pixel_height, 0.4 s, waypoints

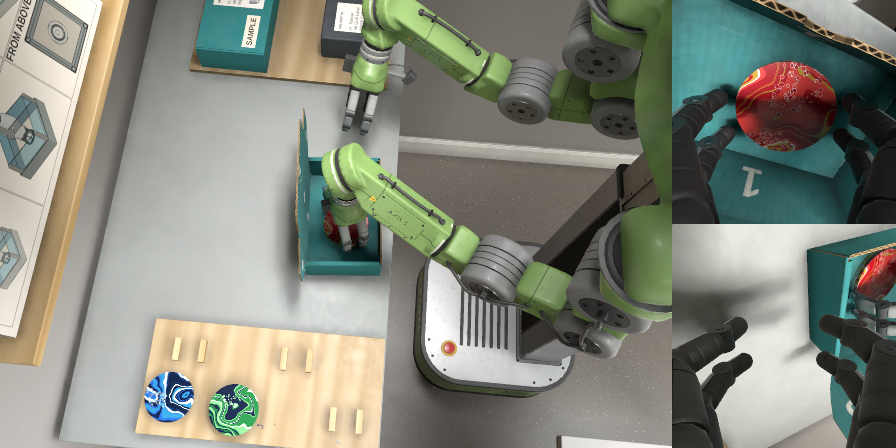R 40 1187 668, -20 91 -37, -12 -40 -91, 59, tips 18 -38 146, 18 37 146, -18 38 146, -18 -38 146. L 15 1255 461, 0 100 0, 33 0 -95, 96, tips 18 57 148, 18 -56 148, -18 -54 149, -18 56 148. Base. Camera 1287, 0 94 34, 100 0 0

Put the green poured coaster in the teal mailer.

R356115101500500500501i500500500m500499500r500499500 L344215058500500500524t500512498i500488498m500487498r500511498 B500500500
